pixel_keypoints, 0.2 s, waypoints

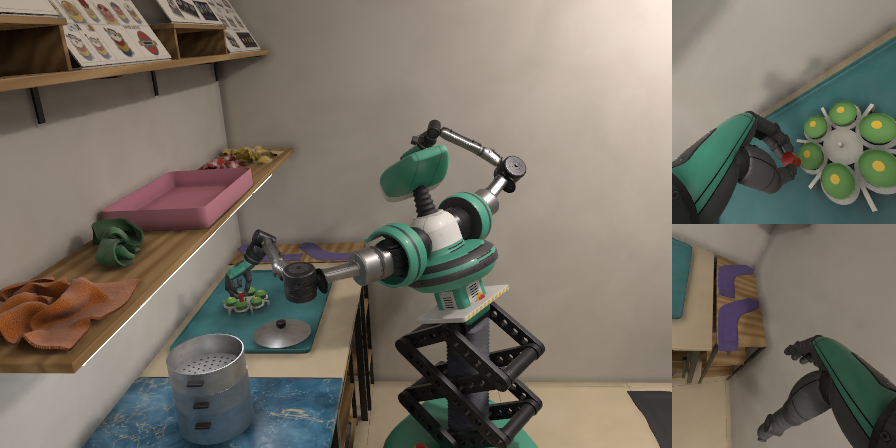R 298 -188 2240, 7 94 32, -73 -17 66, 96, tips 15 -12 123, 21 106 124, 4 106 125, -13 107 122, -28 104 102. L -329 240 1932, 7 95 31, 100 -7 0, 13, tips 15 -32 124, 24 -61 125, 6 -60 125, -10 -40 59, -21 -40 53. Base. Camera 885, -8 -95 -31

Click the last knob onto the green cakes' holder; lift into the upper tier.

R572385500585431500561426500 L403548526410594526405595526t502485495i499506498m500507497r500499498l500499498 B500500500
